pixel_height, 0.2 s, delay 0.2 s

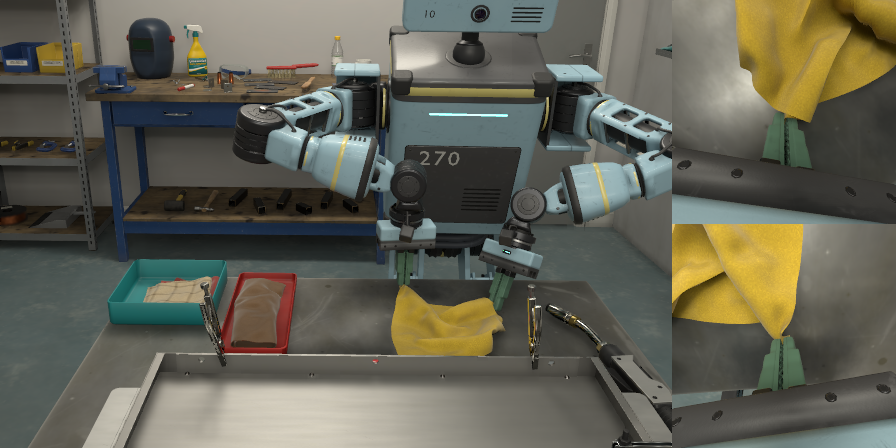R 143 604 1253, 0 100 1, -99 0 -13, 2. L 327 644 1219, -31 90 -31, -70 1 71, 2. Base. Camera 659, 0 36 93, 100 -1 0

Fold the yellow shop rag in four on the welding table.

R402275061500500500503 L496298026500500500498 B500500500
